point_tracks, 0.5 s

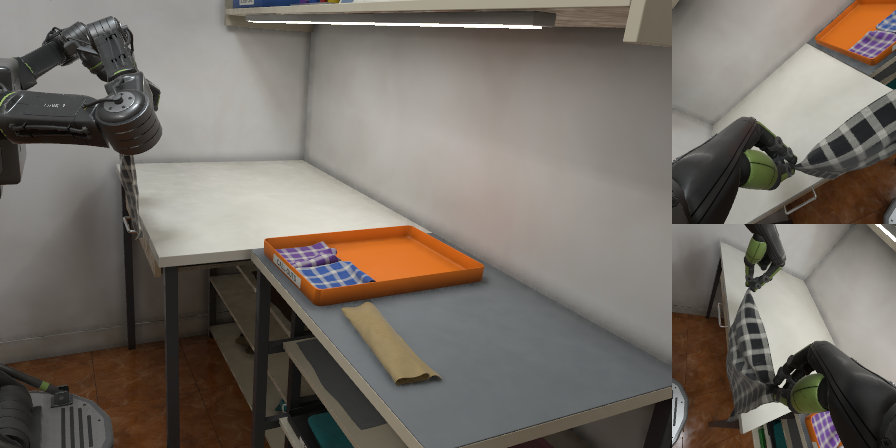R -462 -225 1322, -6 95 30, 26 -27 93, 0, tips 14 40 125, 23 57 125, 4 52 127, -10 43 56, -22 42 51. L -561 -282 1534, -8 95 30, -90 6 -42, 0, tips 15 -42 125, 25 -51 126, 6 -47 123, -10 -43 56, -22 -42 51. Base. Camera 1318, 7 -95 -30
0: (131.7, 71.2, 1.286)
1: (131.4, 125.5, 1.313)
2: (136.5, 124.5, 1.331)
3: (0.014, 0.040, 0.125)
4: (0.023, 0.057, 0.125)
5: (0.004, 0.052, 0.127)
6: (-0.010, 0.043, 0.056)
7: (-0.022, 0.042, 0.051)
10: (123.3, 70.9, 1.497)
11: (120.8, 117.1, 1.529)
12: (128.7, 117.3, 1.538)
13: (0.015, -0.042, 0.125)
14: (0.025, -0.051, 0.126)
15: (0.006, -0.047, 0.123)
16: (-0.010, -0.043, 0.056)
17: (-0.022, -0.042, 0.051)
base: (0.000, 0.000, 0.000)

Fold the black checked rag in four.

3: (0.017, 0.063, 0.115)
4: (0.022, 0.046, 0.122)
5: (0.005, 0.040, 0.120)
6: (-0.011, 0.044, 0.055)
10: (123.4, 70.9, 1.497)
11: (120.8, 117.2, 1.529)
12: (128.9, 117.3, 1.538)
13: (0.017, -0.064, 0.115)
14: (0.021, -0.039, 0.121)
15: (0.005, -0.041, 0.120)
17: (-0.022, -0.041, 0.051)
